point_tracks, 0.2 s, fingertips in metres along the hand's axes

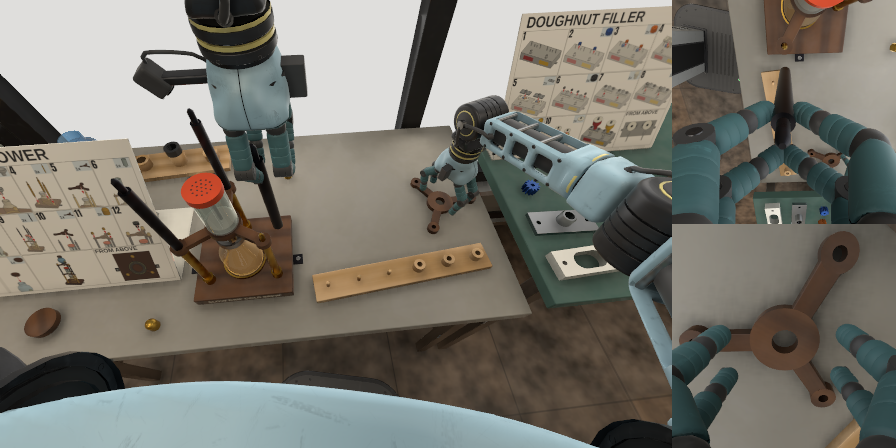R 258 -72 723, 0 53 85, 62 66 -41, 75, tips 19 -46 131, 19 45 131, -19 46 131, -19 -46 131. L -74 -70 351, 1 52 86, -7 -85 52, 10, tips 18 12 130, 19 -13 130, -19 -6 127, -19 5 128. Base. Camera 619, 0 -52 -85
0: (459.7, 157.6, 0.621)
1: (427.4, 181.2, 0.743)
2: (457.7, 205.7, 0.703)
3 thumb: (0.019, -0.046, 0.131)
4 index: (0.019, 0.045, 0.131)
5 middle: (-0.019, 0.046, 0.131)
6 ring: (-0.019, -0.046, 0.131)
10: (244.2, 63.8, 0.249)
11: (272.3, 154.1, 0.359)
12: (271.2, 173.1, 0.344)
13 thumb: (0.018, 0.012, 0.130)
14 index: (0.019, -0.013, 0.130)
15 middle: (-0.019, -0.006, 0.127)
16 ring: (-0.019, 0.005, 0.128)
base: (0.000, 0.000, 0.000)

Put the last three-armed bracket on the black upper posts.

0: (459.1, 158.8, 0.624)
1: (426.9, 181.9, 0.746)
2: (457.1, 206.2, 0.707)
4 index: (0.019, 0.046, 0.131)
5 middle: (-0.019, 0.045, 0.131)
6 ring: (-0.019, -0.045, 0.131)
10: (209.7, 68.0, 0.251)
11: (246.4, 159.8, 0.359)
12: (244.9, 172.5, 0.348)
13 thumb: (0.018, -0.002, 0.124)
14 index: (0.019, 0.009, 0.119)
15 middle: (-0.019, 0.008, 0.120)
16 ring: (-0.019, -0.008, 0.119)
